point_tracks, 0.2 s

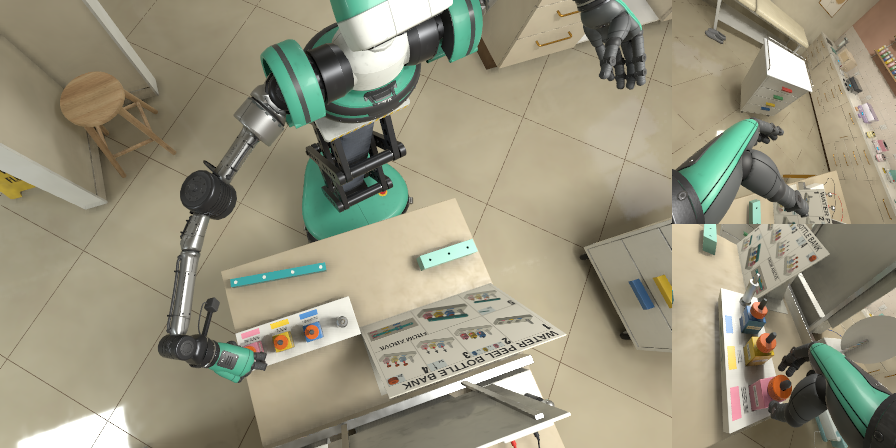R -223 331 928, 1 27 96, 93 36 -11, 46, tips 14 17 124, 24 77 125, 6 77 125, -10 40 66, -22 39 59. L 522 -270 663, 4 100 7, -88 7 -47, 96, tips 15 12 123, 21 -106 124, 4 -106 125, -13 -107 122, -28 -104 102. Base. Camera 1110, 0 -27 -96
0: (234.9, 356.0, 0.813)
1: (236.3, 347.1, 0.932)
2: (259.4, 357.3, 0.925)
3: (0.014, 0.017, 0.124)
4: (0.024, 0.077, 0.125)
5: (0.006, 0.077, 0.125)
6: (-0.010, 0.040, 0.066)
7: (-0.022, 0.039, 0.059)
10: (622.0, 6.9, 0.654)
11: (604.1, 71.2, 0.636)
12: (636.1, 79.0, 0.691)
13: (0.015, 0.012, 0.123)
14: (0.021, -0.106, 0.124)
15: (0.004, -0.106, 0.125)
16: (-0.013, -0.107, 0.122)
17: (-0.028, -0.104, 0.102)
base: (0.000, 0.000, 0.000)

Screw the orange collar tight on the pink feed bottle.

0: (234.8, 355.6, 0.813)
1: (239.1, 347.9, 0.931)
2: (255.7, 355.7, 0.926)
3: (0.015, 0.027, 0.124)
4: (0.024, 0.067, 0.125)
5: (0.006, 0.067, 0.125)
7: (-0.021, 0.039, 0.060)
10: (621.8, 6.3, 0.654)
11: (603.8, 70.4, 0.636)
12: (636.0, 78.4, 0.691)
